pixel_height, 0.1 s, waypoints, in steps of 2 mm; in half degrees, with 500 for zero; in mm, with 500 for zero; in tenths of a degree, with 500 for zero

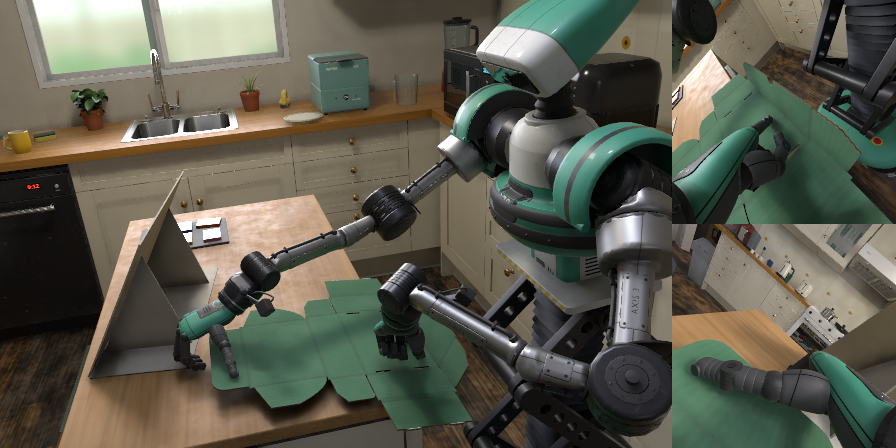R -315 650 886, -25 96 -12, -88 -28 -40, 16, tips 114 7 68, 19 36 107, 5 39 107, -10 40 109, -26 61 109. L 80 654 840, 0 98 -20, 2 -20 -98, 0, tips 38 -83 86, 27 -144 96, 5 -41 64, -10 -38 58, -26 -36 55. Base. Camera 1516, -3 39 92, 100 8 0

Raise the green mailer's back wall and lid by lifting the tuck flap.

R201369432500500500501t500500500i500500500m500500500r500500500l504500500 L408375429499500500500t500500500i500502503m500500500r500500500l500500500
